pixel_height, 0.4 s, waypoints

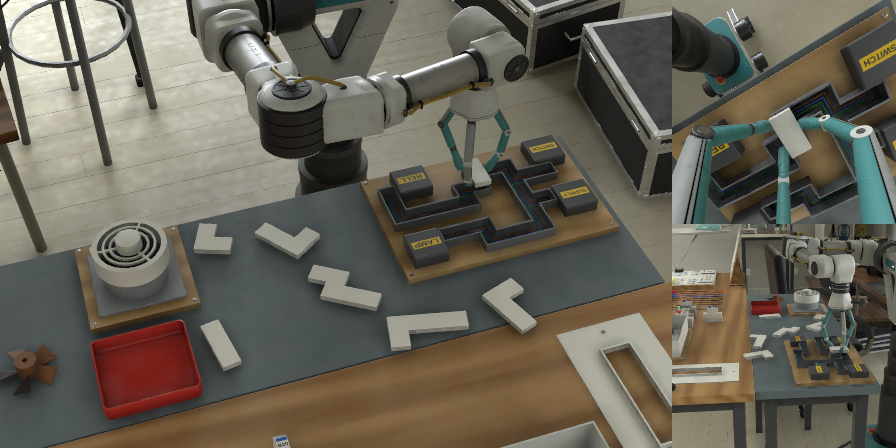R 203 1325 1484, 2 100 2, 74 0 -67, 38, tips 0 -24 199, 25 14 200, -21 11 199. Camera 1372, -2 70 72, 100 3 0

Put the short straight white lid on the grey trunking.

R470174038500500500485t500502500i493496498m504500499
